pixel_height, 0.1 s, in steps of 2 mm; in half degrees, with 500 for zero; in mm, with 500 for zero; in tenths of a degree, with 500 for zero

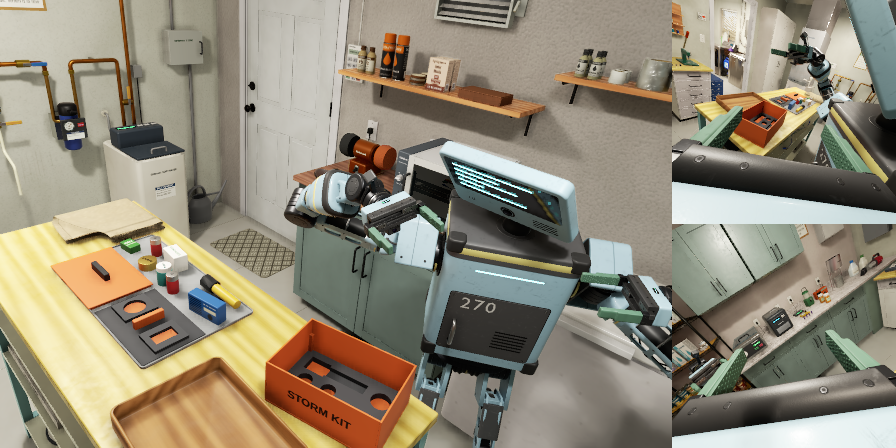R 195 430 818, 44 7 -90, -87 28 -41, 110. L 588 518 791, -98 7 17, 17 -4 98, 110. Base. Camera 1890, 4 45 89, 100 -9 0

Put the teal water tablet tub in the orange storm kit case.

R412235730500500500500 L594293686500500500500 B497490500
